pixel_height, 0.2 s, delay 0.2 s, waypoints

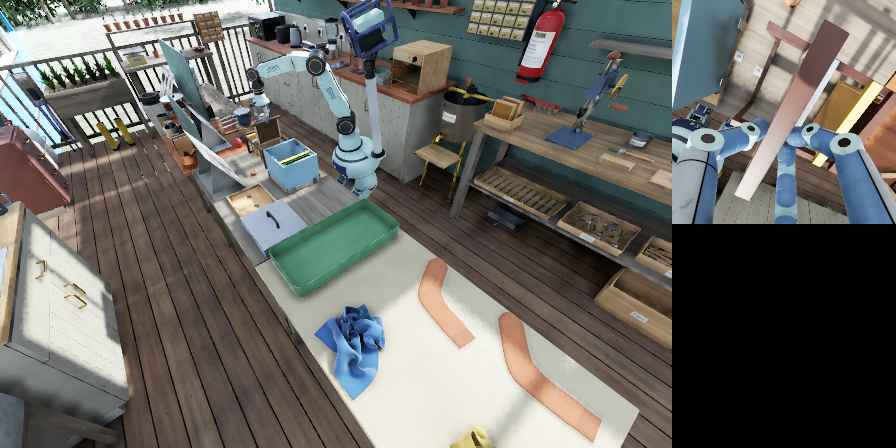R -460 717 1640, 3 100 -6, -55 6 84, 13, tips 0 -25 147, 9 6 143, -5 6 145. Base. Camera 984, -3 70 71, 100 5 0

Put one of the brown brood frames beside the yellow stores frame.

R264107347504493504487t500517492i500494498m503485494 B500500500
